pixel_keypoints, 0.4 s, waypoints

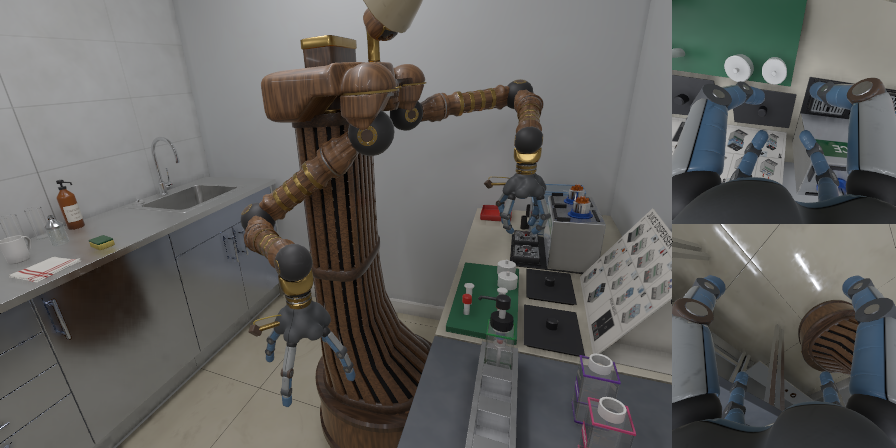R -68 346 906, 9 93 36, 36 -37 86, 195, tips 0 -110 179, 109 0 179, 0 109 179, -109 0 179. L 623 2 1238, 10 93 36, -47 -27 84, 92, tips 0 62 179, 50 0 179, 0 -50 179, -50 0 179. Base. Camera 695, -9 -93 -36

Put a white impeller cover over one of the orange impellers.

R466647500t500500500i500500500m500500500r500500500 L674482514660523510682539517t500490500i492500498m500508498r508500498 B500500500
